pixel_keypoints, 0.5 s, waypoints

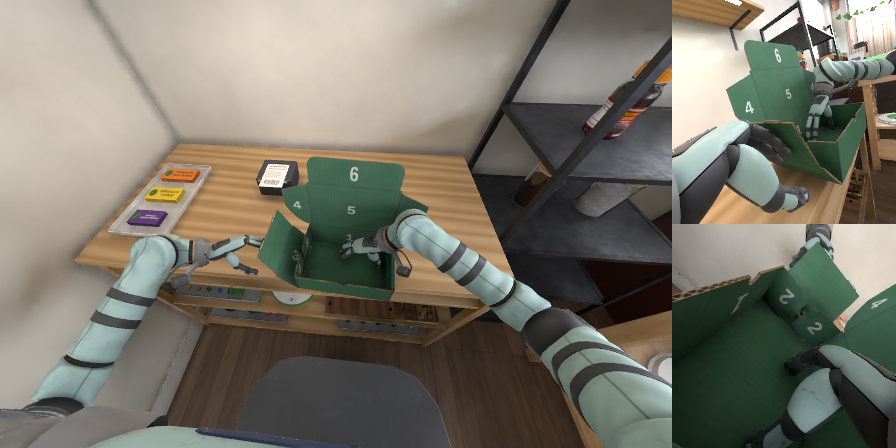R 68 104 626, -2 60 80, -95 -25 17, 81, tips 14 -9 102, 18 89 104, 5 89 105. L -183 94 547, 64 60 48, -62 77 -15, 37, tips 12 -15 104, 18 -64 105, 3 -64 105. Base. Head 6 46. Camera 1373, -1 -61 -79

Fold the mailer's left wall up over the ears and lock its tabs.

R528520515539562512508549511t499503501i500500500m498496502 L413488461439533541459516499t500500500i500499500m500500500 B500500500 E500500
